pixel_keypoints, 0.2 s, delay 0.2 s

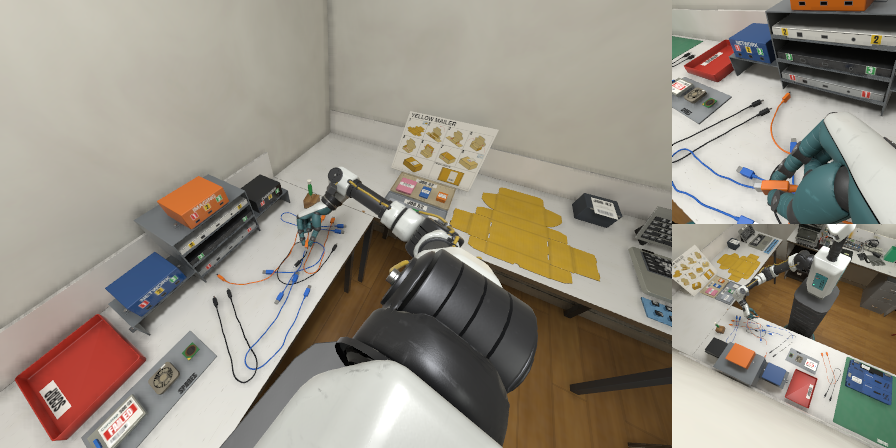R -96 57 719, -12 99 6, -97 -13 21, 0, tips 13 34 124, 16 53 126, 6 45 63, -10 42 56, -22 41 51. Base. Head -50 48. Camera 748, 0 -67 -75

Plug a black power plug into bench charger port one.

R470441437469500430463499430t504527489i505474487m500499500r499500501l501499501 B500500500 E501500
